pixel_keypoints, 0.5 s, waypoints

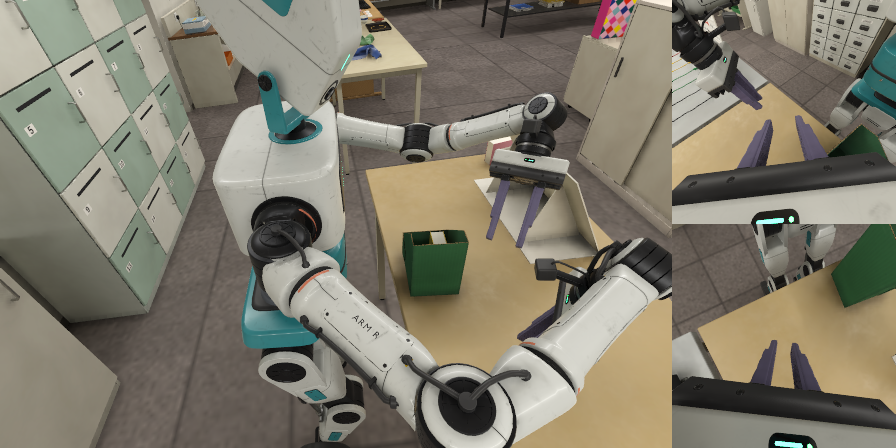R 337 217 629, -16 63 76, 51 -61 61, 26. L 331 26 691, -31 95 -2, -85 -27 45, 42. Base. Camera 776, -11 -75 -65

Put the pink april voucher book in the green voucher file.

R731636503684695502689664502 L684431502650511502684524502 B515499431
